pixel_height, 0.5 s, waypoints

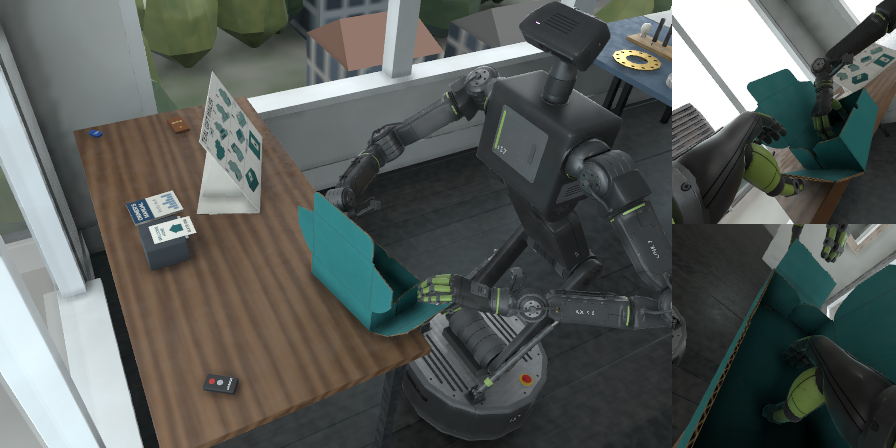R 92 1117 1034, -6 100 -4, 44 -1 -90, 77, tips 16 0 124, 21 91 125, 4 92 125, -12 92 121, -27 93 108. L 270 1018 882, -68 71 17, 69 70 -18, 71, tips 15 -3 124, 21 -89 126, 4 -89 125, -13 -90 121, -27 -90 109. Base. Camera 1134, 2 66 75, 100 -3 0

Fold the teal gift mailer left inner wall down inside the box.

R354280003501500500496t499504500i501500501m500500500r500500500l500501499 L409265160500520500499t499498500i500500500m500500500l500499500 B500500500
